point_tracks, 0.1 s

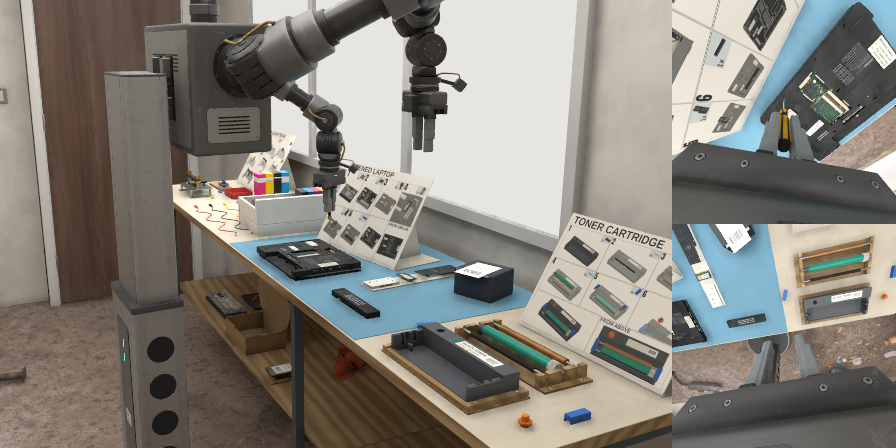R 195 -176 1617, 0 97 24, 48 21 -85, 30. L -21 -52 2299, 0 97 24, -61 19 -77, 14. Base. Camera 1457, 0 -97 -24
0: (423.5, 90.3, 1.588)
1: (415.6, 143.3, 1.638)
2: (428.5, 145.9, 1.596)
10: (328.5, 169.5, 2.270)
11: (325.3, 207.6, 2.286)
12: (331.8, 205.8, 2.312)
base: (0.000, 0.000, 0.000)

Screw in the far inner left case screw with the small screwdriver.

0: (423.4, 90.3, 1.588)
1: (415.4, 143.3, 1.638)
2: (428.3, 146.0, 1.595)
10: (328.2, 169.6, 2.269)
11: (327.8, 207.5, 2.289)
12: (328.7, 206.1, 2.308)
